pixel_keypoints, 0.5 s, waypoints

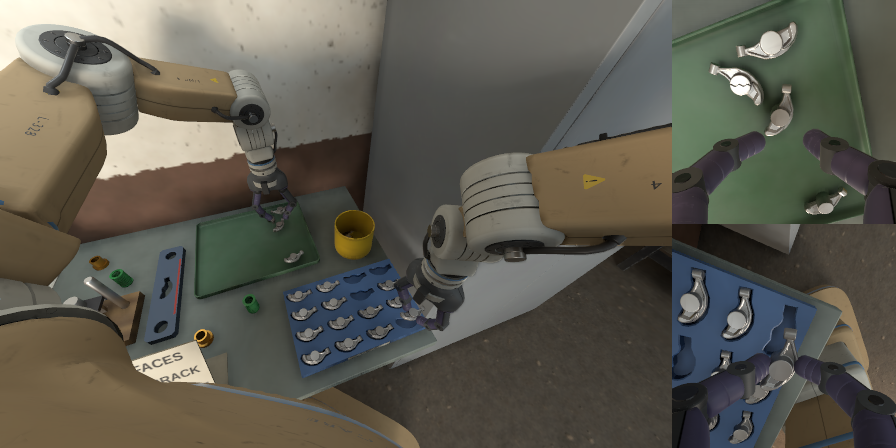R 150 169 460, -2 67 74, 62 59 -52, 15, tips 0 -17 146, 0 15 146. L -160 -24 658, 3 69 72, 100 -7 2, 27, tips 0 22 146, 0 -22 147. Base. Head 25 47. Camera 1347, 0 -68 -73

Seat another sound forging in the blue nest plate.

R596585506573625496582638512t500511496i500485494 L431433506447486508434486508t500499500i500500500 E499500
